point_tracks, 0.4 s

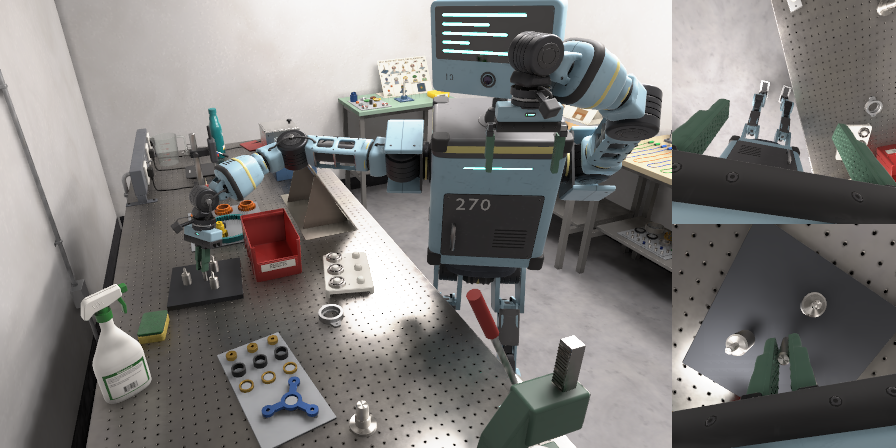R -400 127 1464, -9 96 25, -84 -21 50, 12. L 360 -113 951, 5 89 46, -98 -3 18, 110. Base. Camera 833, -5 -89 -46
0: (202.2, 226.9, 1.434)
1: (205.1, 266.9, 1.456)
2: (197.6, 264.2, 1.472)
10: (528.1, 102.9, 0.896)
11: (485.6, 164.3, 0.963)
12: (556.0, 165.2, 0.939)
base: (0.000, 0.000, 0.000)

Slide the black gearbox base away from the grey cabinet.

0: (208.4, 234.3, 1.392)
1: (210.4, 274.8, 1.416)
2: (205.2, 273.2, 1.425)
10: (530.3, 103.7, 0.893)
11: (487.3, 165.1, 0.960)
12: (558.0, 166.2, 0.936)
base: (0.000, 0.000, 0.001)
